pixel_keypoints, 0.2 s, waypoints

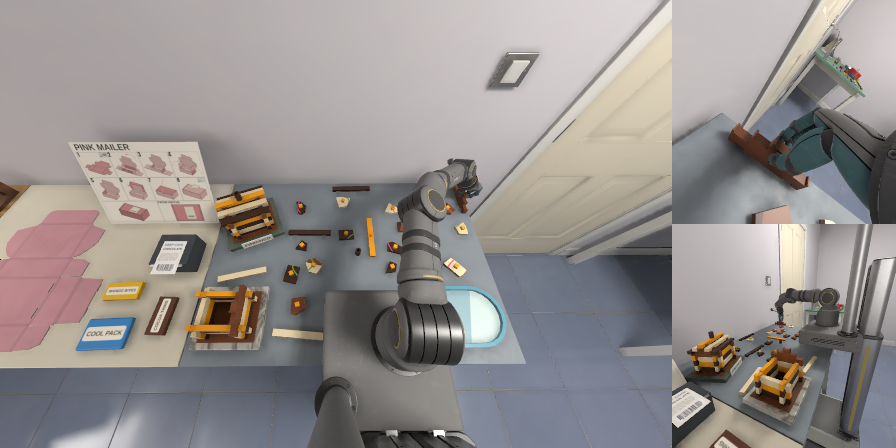R 512 -118 899, 0 37 93, 100 -1 0, 10, tips 13 29 104, 18 51 105, 3 52 105. Base. Head 0 58. Camera 744, 0 -53 -85

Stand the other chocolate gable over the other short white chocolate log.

R645425483625451485629451485t501508497i500494498m500498499 B500500500
